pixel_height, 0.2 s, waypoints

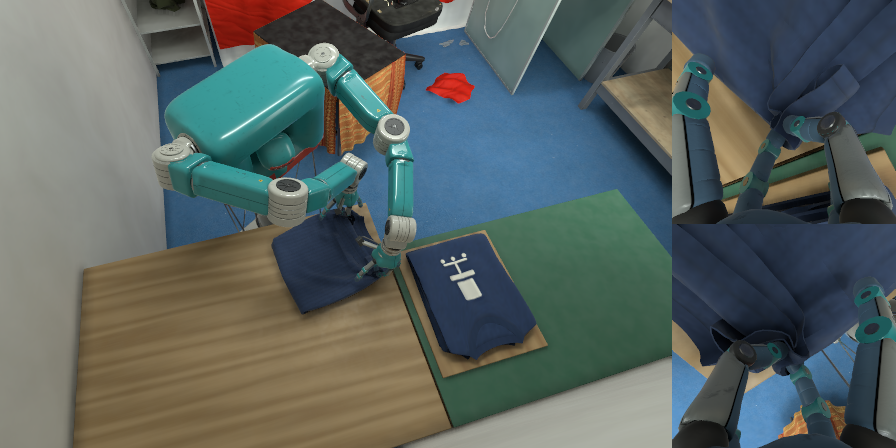R 19 1084 681, -15 99 -8, -45 1 89, 0, tips 0 -5 121, 75 0 122, 0 7 125, -76 0 122. L 131 1083 461, -19 97 -16, -44 6 89, 0, tips 0 8 121, 75 0 122, 0 -4 124, -75 0 122. Base. Camera 1132, 0 86 50, 100 0 0

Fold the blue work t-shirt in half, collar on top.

R341211042499500500500t500529475i500500500m500458451r500500500 L378271043501500500500t500473479i500500500m500541451r500500500 B500500500
